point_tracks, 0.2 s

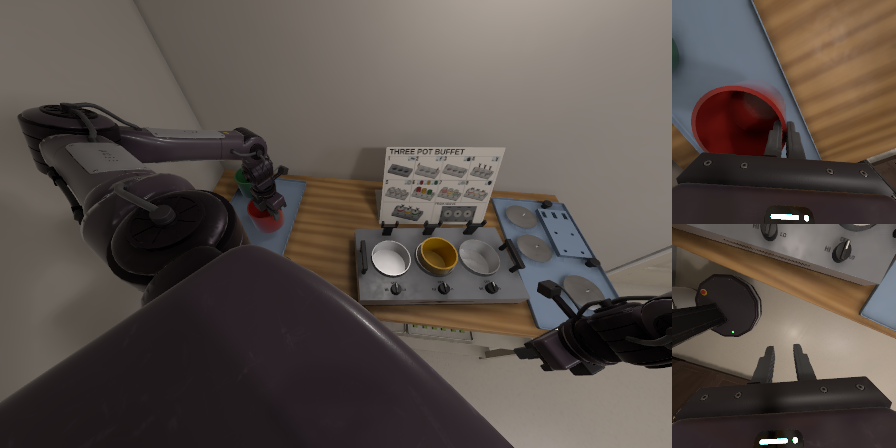R 409 268 477, 0 57 82, 94 -29 20, 26. L -214 -29 785, 0 57 82, 78 51 -36, 6. Base. Head 47 55. Camera 762, 0 -57 -82
0: (577.2, 340.8, 0.378)
1: (519.0, 353.1, 0.472)
2: (535.7, 344.5, 0.481)
10: (265.1, 191.2, 0.687)
11: (276.5, 216.5, 0.781)
12: (271.5, 212.9, 0.790)
base: (0.000, 0.000, 0.000)
head: (0.812, 0.961)

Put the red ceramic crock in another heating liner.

0: (577.2, 340.7, 0.379)
1: (519.0, 353.0, 0.472)
2: (535.6, 344.4, 0.481)
10: (269.7, 192.0, 0.681)
11: (279.9, 216.9, 0.776)
12: (275.9, 214.0, 0.783)
